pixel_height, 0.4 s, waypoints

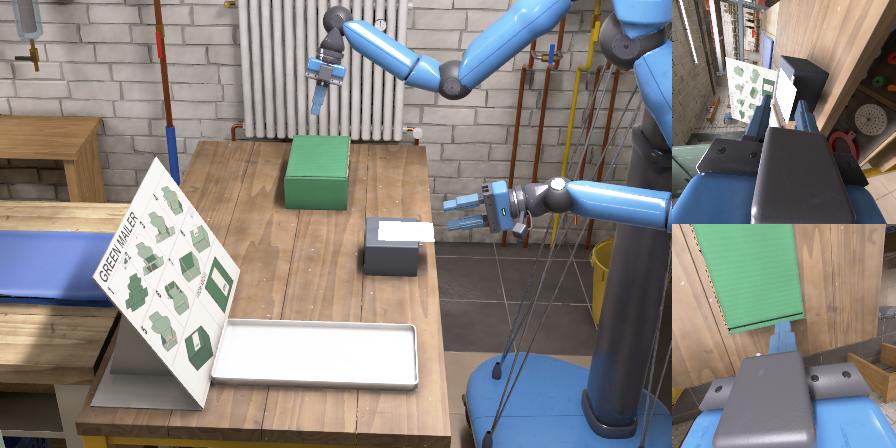R -50 855 2023, -25 92 -30, -97 -25 5, 0. L 242 905 1578, -97 25 5, 25 97 -1, 37. Base. Camera 1008, 0 51 86, 100 0 0

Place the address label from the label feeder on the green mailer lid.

R314109151500500500501 L448225080500500501500 B500500500
